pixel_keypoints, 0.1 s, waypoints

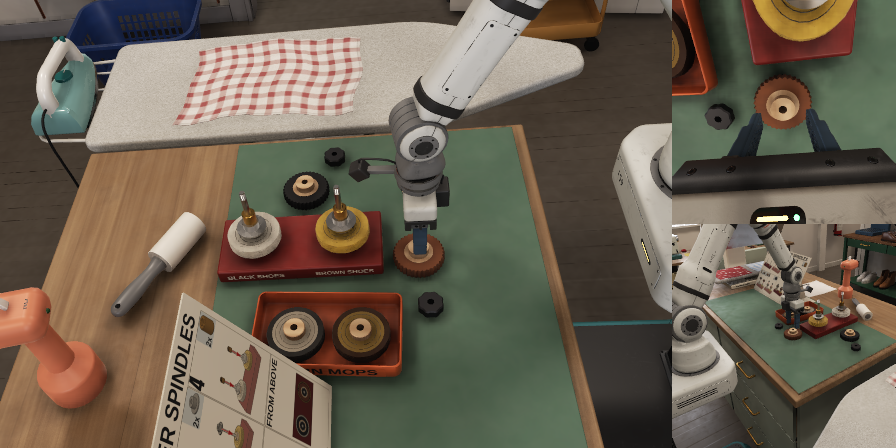R 134 14 1055, 10 64 77, 2 -77 64, 52. Base. Camera 903, -10 -64 -76

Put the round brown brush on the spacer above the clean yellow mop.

R581437505583539504580488504 B499500500
